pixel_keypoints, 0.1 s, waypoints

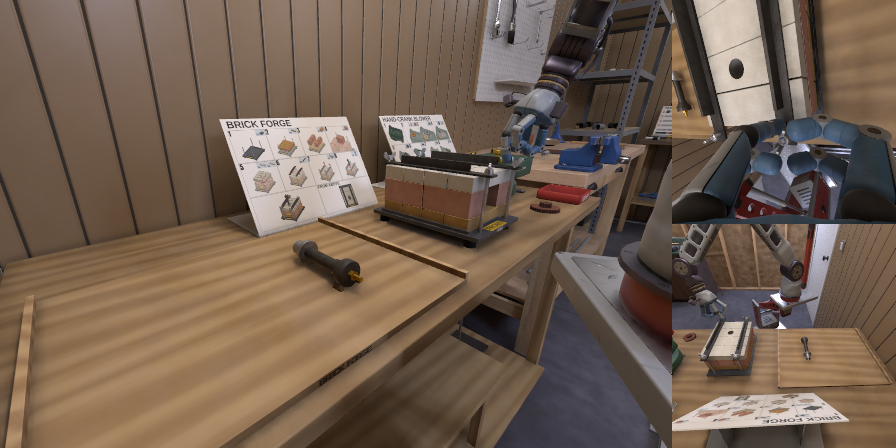R 403 -156 722, -40 88 26, 78 18 60, 1, tips -1 -5 149, 18 11 109, -18 11 109, -18 -11 109. Base. Camera 1096, -1 -94 -34

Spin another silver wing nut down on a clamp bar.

R712324496680397499683400493t500504499i500500500m500500500r500500500 B500500500
